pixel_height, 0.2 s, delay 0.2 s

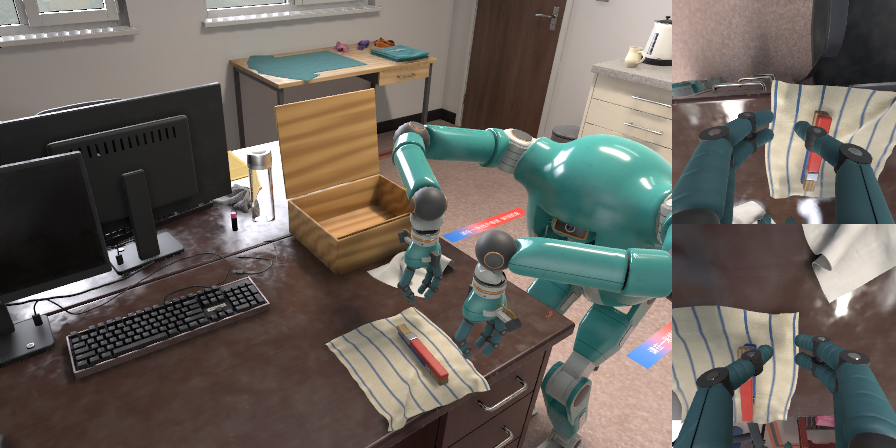R 195 734 932, 0 100 0, 83 0 56, 23, tips 0 -21 146, 12 20 147, -12 19 146. L 285 732 755, -1 100 0, -89 -1 -45, 23, tips 0 21 145, 12 -19 147, -12 -19 147. Base. Camera 810, 0 51 86, 100 -1 0

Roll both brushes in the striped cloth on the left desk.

R419303074500507500507t500497500i500503500m500503500 L476348078500500500501t500500501i500500500m500499500
